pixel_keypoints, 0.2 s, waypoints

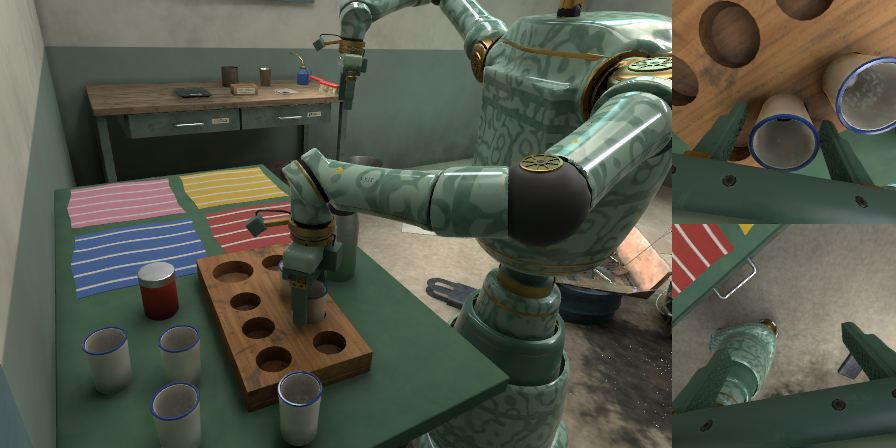R 25 -336 1181, -11 89 44, -11 -45 88, 110. L -43 126 702, -5 88 46, 31 -43 85, 72. Base. Camera 1297, 6 -89 -45

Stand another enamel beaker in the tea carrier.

R513244500 L474509495483584494462632493
